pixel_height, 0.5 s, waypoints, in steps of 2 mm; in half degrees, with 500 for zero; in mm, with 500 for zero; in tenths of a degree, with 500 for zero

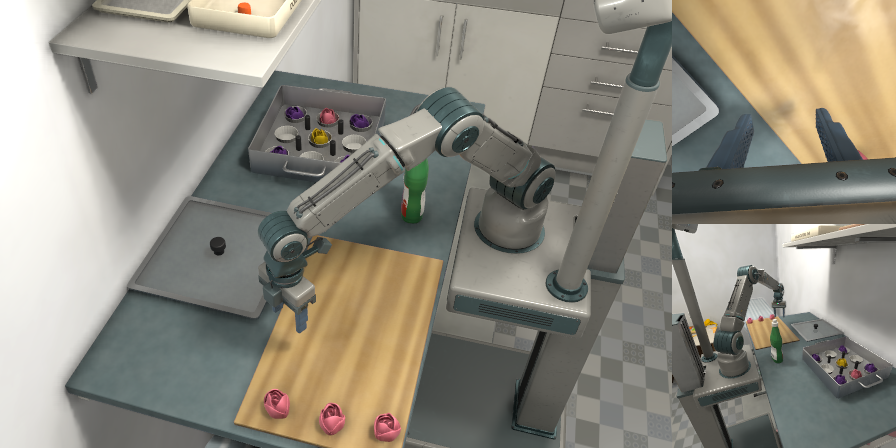R -95 1050 804, 0 100 0, 70 0 -72, 60. Base. Camera 2118, 0 70 71, 100 0 0

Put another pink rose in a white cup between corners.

R277388527500500500500
